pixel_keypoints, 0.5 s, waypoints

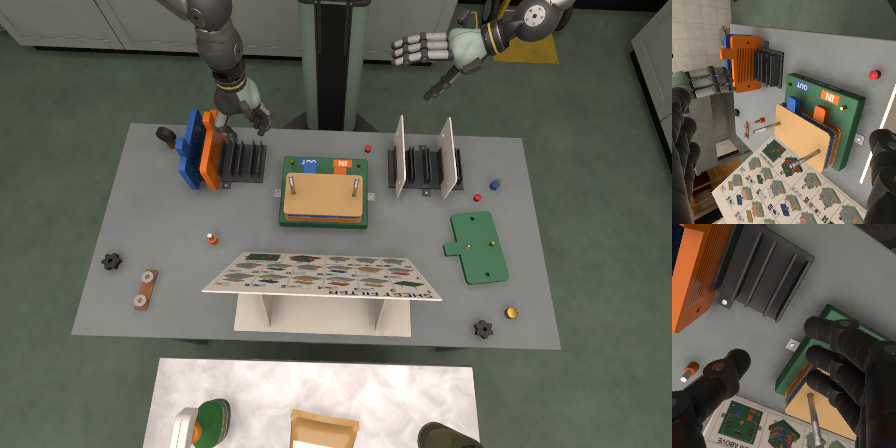R -207 -222 848, -3 36 93, 85 -48 22, 41, tips 0 -35 145, 23 23 147, 0 24 147, -23 24 147. L 172 -320 788, -79 20 57, 61 31 73, 126, tips 0 76 145, 23 -74 147, 0 -74 147, -23 -74 147. Base. Camera 906, 3 -37 -93

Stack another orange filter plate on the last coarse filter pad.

R356272530362330533383328520t500511500i500499500m500498500r500498500 L634236499592306499562244501t500499500i500500500m500501500r500501500 B500500500
